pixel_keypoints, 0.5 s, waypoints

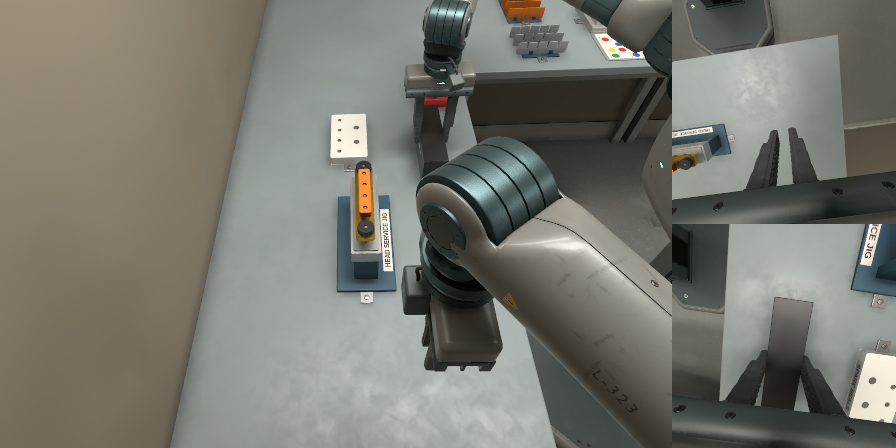R 209 -195 980, 6 61 79, -100 2 6, 49. L 111 142 501, 5 60 80, -1 80 -60, 16. Base. Camera 729, -5 -61 -79

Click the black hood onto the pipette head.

R602277468609349472580350471 L615614500599711500595665500 B500500500
